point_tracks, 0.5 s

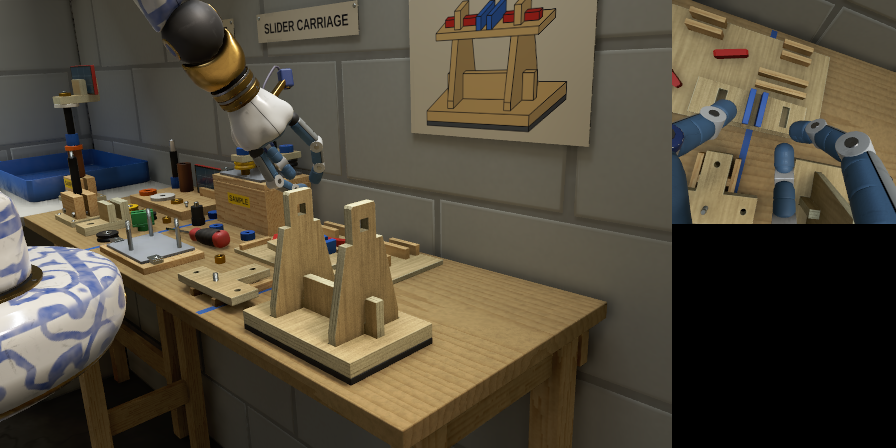R -46 -63 871, 51 67 54, 49 29 -82, 38, tips 0 -53 147, 12 7 146, -12 7 146. Base. Camera 331, -5 -96 -27
0: (254.4, 114.2, 0.807)
1: (294.2, 174.2, 0.895)
2: (312.1, 183.5, 0.847)
3: (0.000, -0.053, 0.147)
4: (0.012, 0.007, 0.146)
5: (-0.012, 0.007, 0.146)
base: (0.000, 0.000, 0.000)

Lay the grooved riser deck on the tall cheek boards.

0: (265.4, 150.3, 0.820)
1: (291.8, 206.9, 0.915)
2: (316.4, 216.4, 0.874)
